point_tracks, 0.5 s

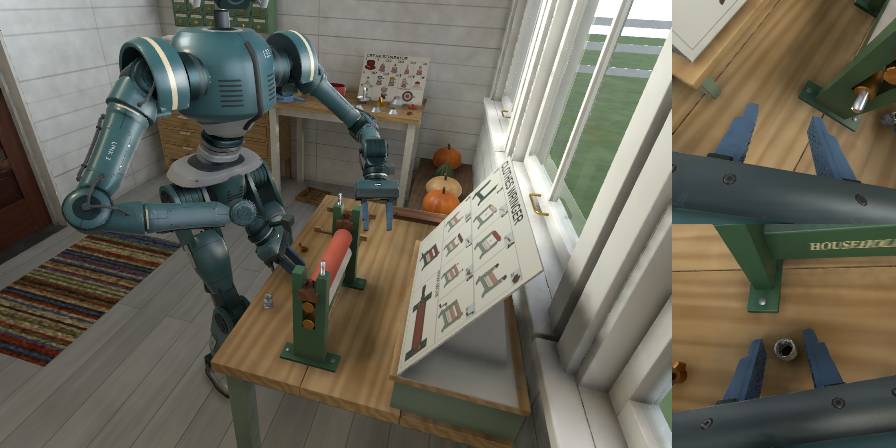R -94 115 987, 61 69 40, -2 52 -86, 38. L 110 6 1019, 2 99 -15, -100 1 -9, 51. Base. Camera 1360, 4 -86 -51
0: (266.1, 236.5, 0.940)
1: (299.2, 261.3, 1.012)
2: (296.9, 275.2, 0.963)
10: (375.1, 181.0, 1.038)
11: (363.5, 225.4, 1.016)
12: (389.9, 225.1, 1.022)
base: (0.000, 0.000, 0.000)

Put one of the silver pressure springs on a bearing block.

0: (266.7, 237.5, 0.942)
1: (299.0, 266.5, 0.998)
2: (298.2, 271.3, 0.981)
10: (375.1, 181.1, 1.038)
11: (363.5, 225.4, 1.016)
12: (389.9, 225.2, 1.023)
